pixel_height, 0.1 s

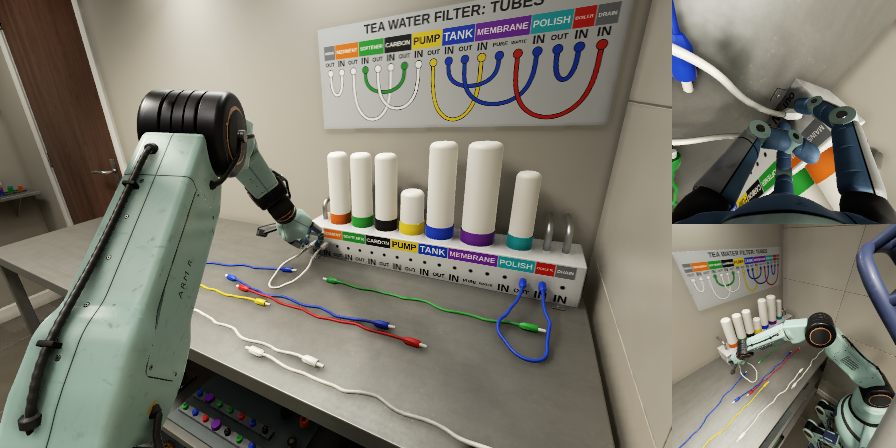R -98 383 859, 28 81 52, 39 -59 71, 32, tips 0 29 102, 19 11 147, -18 10 146. Base. Camera 430, -2 35 94, 100 6 0

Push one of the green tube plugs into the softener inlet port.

R309243053500498500499t500500501i500500500m501501500 B500500500
